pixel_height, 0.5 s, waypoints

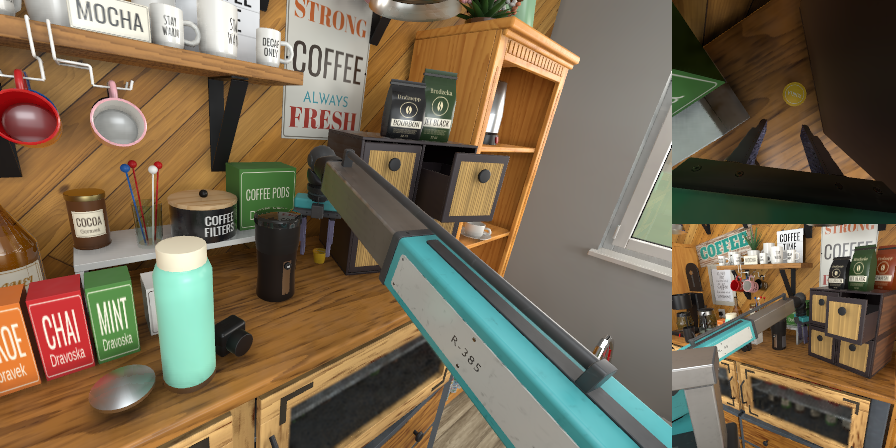R -24 380 833, 0 100 9, 100 0 -3, 62. Camera 446, 3 33 94, 100 -10 0

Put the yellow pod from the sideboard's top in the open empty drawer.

R319248065499567502500
